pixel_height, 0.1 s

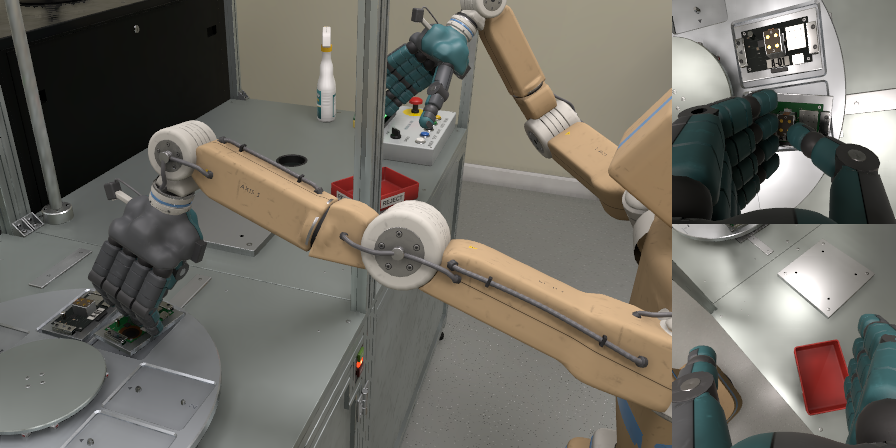R 142 411 1279, -60 73 -33, -44 4 90, 156, tips 0 -96 181, 43 93 184, 14 93 184, -14 93 184, -43 93 184. L -290 580 817, -33 94 -1, 45 17 88, 9, tips 0 17 178, 43 -17 183, 14 -17 183, -14 -17 183, -43 -17 183. Camera 665, 0 47 88, 100 -1 0

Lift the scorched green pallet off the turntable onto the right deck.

R399105252500500500500 L136297091502501505501t500504502i500499501m500499501r500499501l500499501
